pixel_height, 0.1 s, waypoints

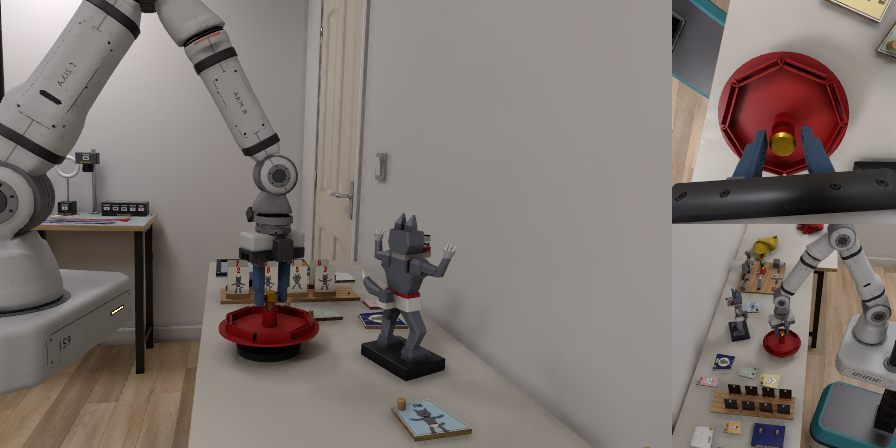R -108 251 839, 0 100 0, 77 0 63, 38. Camera 351, 1 13 99, 100 -5 0

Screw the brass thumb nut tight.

R270296101500491499476
